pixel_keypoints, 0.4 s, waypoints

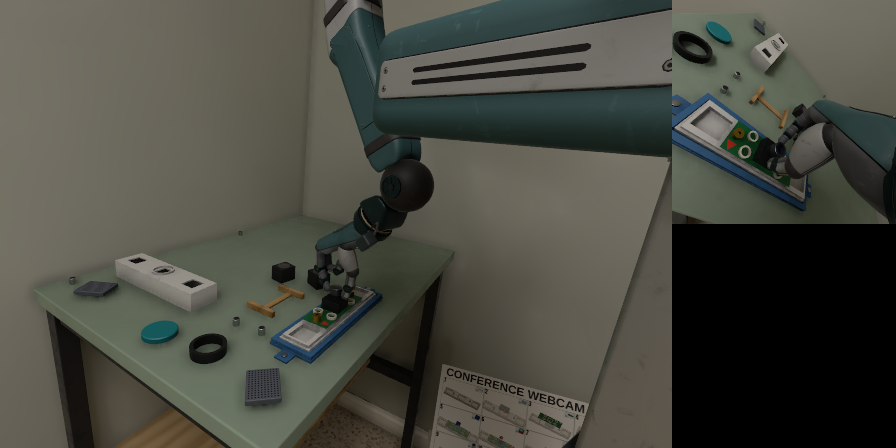R -1 116 614, -2 94 35, -78 -24 59, 15, tips 14 25 125, 15 66 125, 7 44 70. Base. Camera 1133, 8 -96 -26

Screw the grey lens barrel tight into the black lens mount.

R498533410505597510491594480t502507500i500496500m499499504 B500500500
